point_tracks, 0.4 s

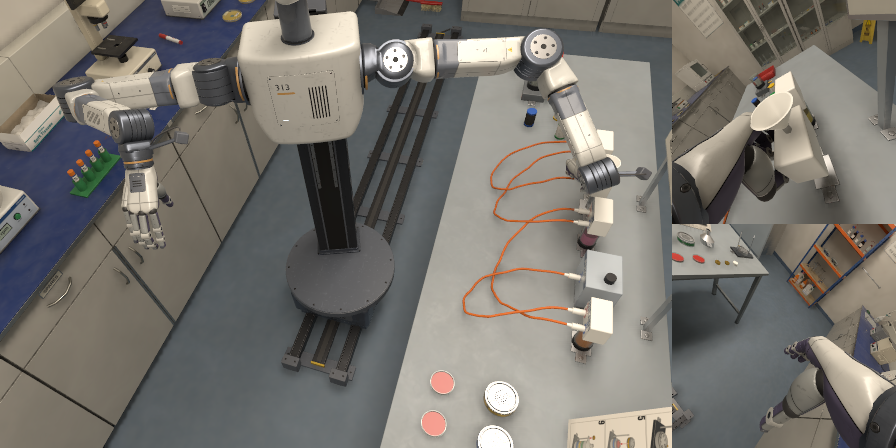R -388 -3 1086, 10 61 79, 2 79 -62, 96, tips 15 -12 123, 21 106 124, 4 106 125, -13 107 122, -28 104 102. L 681 -111 1318, 25 47 84, -12 88 -46, 0, tips 11 -37 104, 18 -59 109, 7 -45 63, -10 -43 56, -22 -42 51. Base. Camera 1928, -10 -61 -78
0: (141.1, 186.0, 0.991)
1: (168.2, 202.1, 1.121)
2: (158.0, 242.5, 1.050)
3: (0.015, -0.012, 0.123)
4: (0.021, 0.106, 0.124)
5: (0.004, 0.106, 0.125)
6: (-0.013, 0.107, 0.122)
7: (-0.028, 0.104, 0.102)
10: (592.4, 156.6, 1.216)
11: (584.0, 185.5, 1.313)
12: (583.1, 179.3, 1.322)
13: (0.011, -0.037, 0.104)
14: (0.018, -0.059, 0.109)
15: (0.007, -0.045, 0.063)
16: (-0.010, -0.043, 0.056)
17: (-0.022, -0.042, 0.051)
base: (0.000, 0.000, 0.000)

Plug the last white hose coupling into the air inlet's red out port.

0: (141.5, 186.2, 0.991)
1: (168.5, 202.2, 1.121)
2: (158.3, 242.7, 1.050)
10: (579.7, 155.7, 1.227)
11: (577.3, 185.5, 1.318)
12: (576.7, 177.3, 1.330)
13: (0.013, -0.031, 0.105)
14: (0.017, -0.063, 0.107)
15: (0.007, -0.044, 0.068)
16: (-0.010, -0.043, 0.059)
17: (-0.022, -0.041, 0.052)
